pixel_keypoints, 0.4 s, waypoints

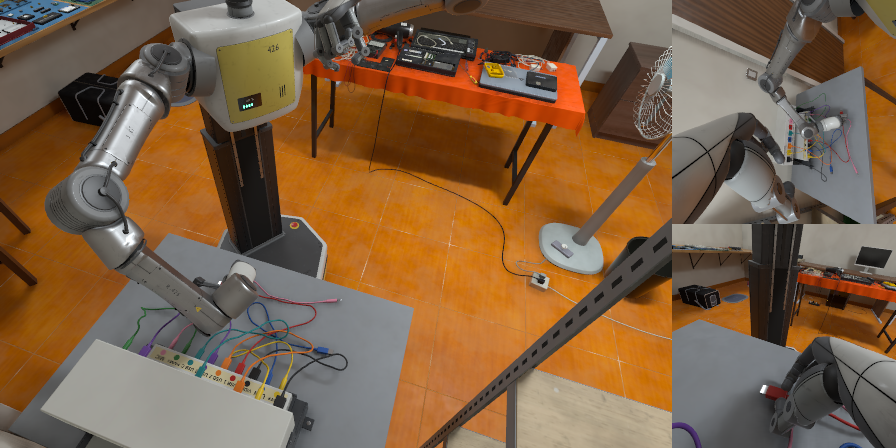R -298 173 1032, -47 50 73, 26 -70 66, 1, tips 18 38 122, 19 64 122, 7 47 76, -11 44 68. L 21 -314 741, 27 87 41, 87 -40 29, 15, tips 16 -29 122, 18 -73 124, 7 -47 80, -11 -44 71. Base. Camera 923, 4 -65 -76

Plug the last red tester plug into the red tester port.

R401528462387572454387566449t501513495i502488494m500500495r500501495 L493163501517259500502267500t500500500i500500500r500500499
